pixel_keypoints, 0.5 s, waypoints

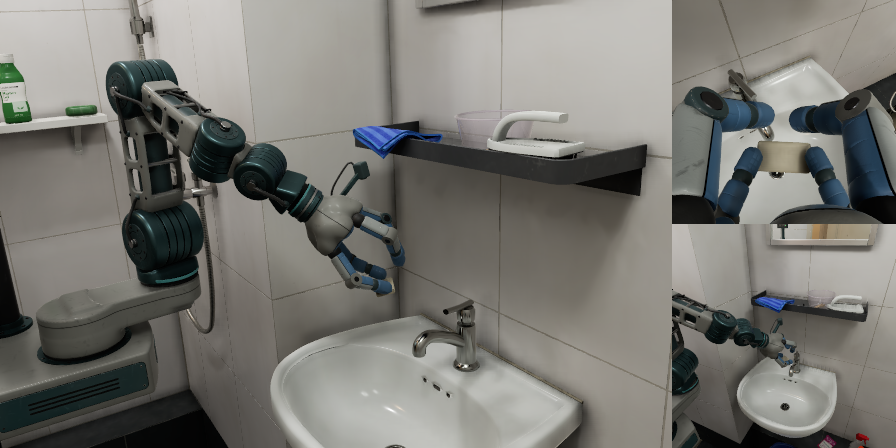R 91 65 990, 80 56 19, -39 74 -55, 49, tips 0 -25 154, 20 0 152, 0 44 159, -44 0 159. Camera 593, -6 -96 -27

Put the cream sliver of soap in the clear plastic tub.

R493387414565436402550476410t500500501i499500499m500478493r523500493
